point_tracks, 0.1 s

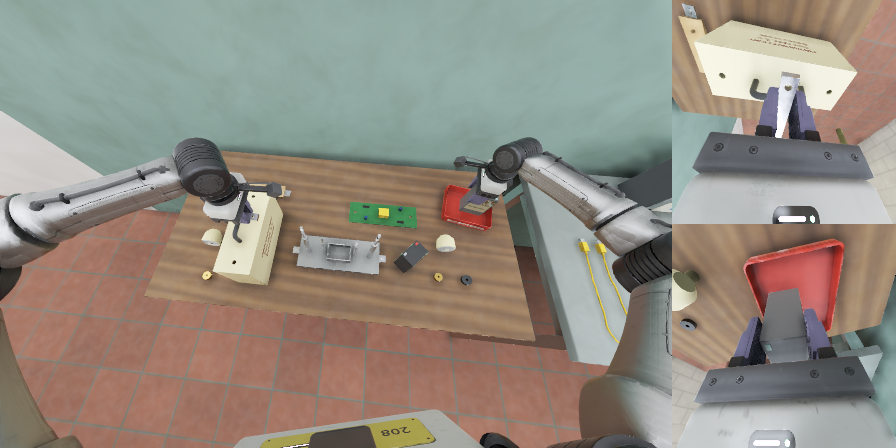R 443 -98 709, -1 40 91, 29 -87 39, 47. L -224 -23 534, 0 41 91, -11 91 -41, 17. Base. Head -7 66. Camera 737, 0 -41 -91
0: (500.8, 168.3, 0.599)
1: (474.4, 200.9, 0.696)
2: (475.5, 183.6, 0.722)
10: (217.1, 184.9, 0.425)
11: (239.1, 220.2, 0.527)
12: (243.3, 206.5, 0.542)
base: (0.000, 0.000, 0.000)
head: (-0.115, 1.151)

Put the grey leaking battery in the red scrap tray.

0: (494.9, 172.8, 0.618)
1: (470.3, 202.6, 0.717)
2: (471.3, 188.2, 0.739)
10: (217.2, 184.7, 0.425)
11: (240.1, 216.8, 0.530)
12: (242.4, 209.3, 0.538)
